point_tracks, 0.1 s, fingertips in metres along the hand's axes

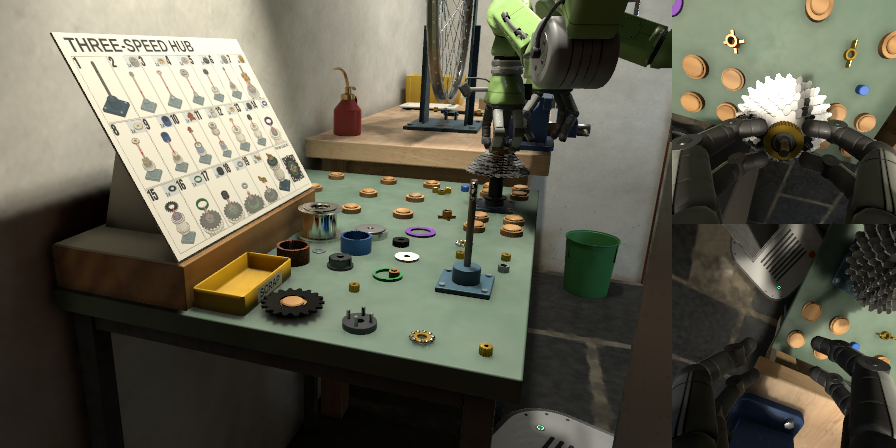R 454 -197 1228, -1 95 30, -99 3 -12, 56, tips 19 -36 147, 18 36 147, -18 36 146, -18 -36 146. L 327 -144 1120, -1 95 30, 6 -30 95, 31, tips 19 23 131, 18 -23 131, -18 -23 131, -18 23 131. Base. Camera 1111, 1 -95 -30
0: (548.8, 76.9, 1.192)
1: (558.4, 133.2, 1.232)
2: (525.6, 133.6, 1.223)
3 thumb: (0.019, -0.036, 0.147)
4 index: (0.018, 0.036, 0.147)
5 middle: (-0.018, 0.036, 0.146)
6 ring: (-0.018, -0.036, 0.146)
10: (504.2, 89.8, 1.084)
11: (495.6, 149.1, 1.144)
12: (501.2, 153.6, 1.096)
13 thumb: (0.019, 0.023, 0.131)
14 index: (0.018, -0.023, 0.131)
15 middle: (-0.018, -0.023, 0.131)
16 ring: (-0.018, 0.023, 0.131)
base: (0.000, 0.000, 0.000)

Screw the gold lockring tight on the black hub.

0: (548.8, 76.9, 1.192)
1: (558.3, 133.2, 1.232)
2: (525.8, 133.5, 1.223)
5 middle: (-0.018, 0.036, 0.147)
6 ring: (-0.018, -0.037, 0.146)
10: (504.5, 89.5, 1.084)
11: (495.2, 148.8, 1.144)
12: (501.9, 153.3, 1.096)
